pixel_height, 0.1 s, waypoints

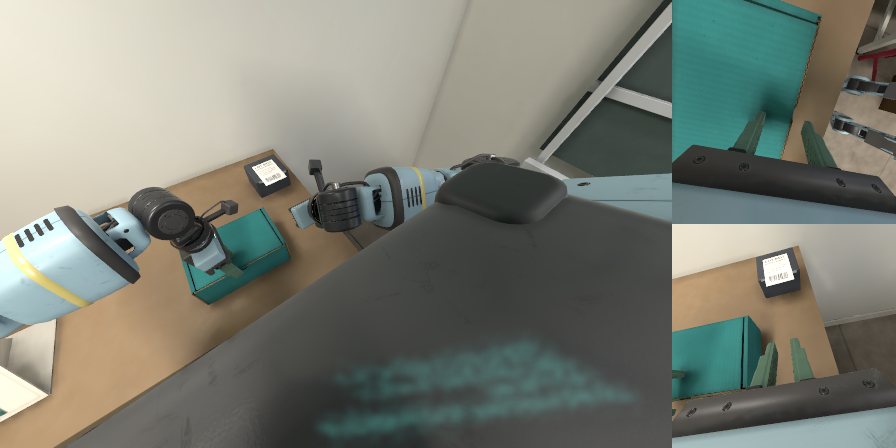R -84 440 384, -44 66 61, 81 0 58, 19. L -248 486 244, 16 99 6, 58 -4 -81, 51. Base. Camera 587, 0 80 60, 100 0 0

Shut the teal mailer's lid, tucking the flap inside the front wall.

R303205147501500500500 L233264092494500500501 B500500500
